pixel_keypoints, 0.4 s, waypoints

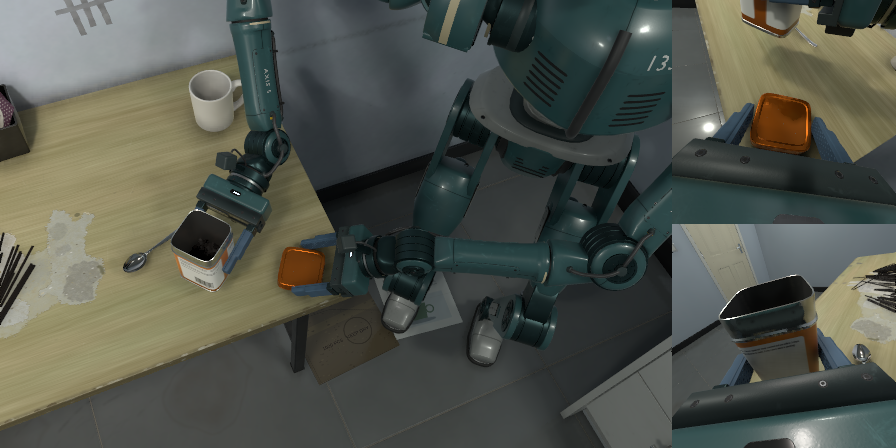R -207 49 1055, -45 86 -26, -89 -41 17, 73. L -54 75 1148, -86 15 49, 14 -85 51, 81. Camera 1054, 7 -50 -86

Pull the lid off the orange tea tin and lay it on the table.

R406449500392561500348527499 L528549500474516505462611495
